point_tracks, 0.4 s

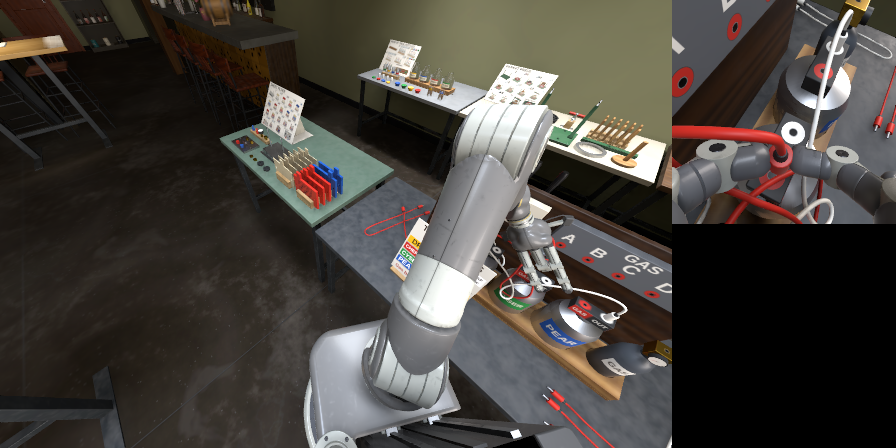R 661 118 709, 65 71 28, -41 63 -65, 11, tips 0 -21 158, 30 108 170, 0 13 160, -30 95 176. Base. Camera 1669, 0 -64 -77
0: (528.4, 233.8, 0.675)
1: (542.9, 256.7, 0.719)
2: (544.8, 263.9, 0.699)
3: (0.000, -0.021, 0.158)
4: (0.030, 0.108, 0.170)
5: (0.000, 0.013, 0.160)
6: (-0.030, 0.095, 0.176)
base: (0.000, 0.000, 0.000)

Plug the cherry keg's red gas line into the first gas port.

0: (529.5, 229.7, 0.662)
1: (552.3, 250.7, 0.692)
2: (556.2, 254.9, 0.676)
3: (0.000, -0.005, 0.150)
5: (0.000, -0.009, 0.146)
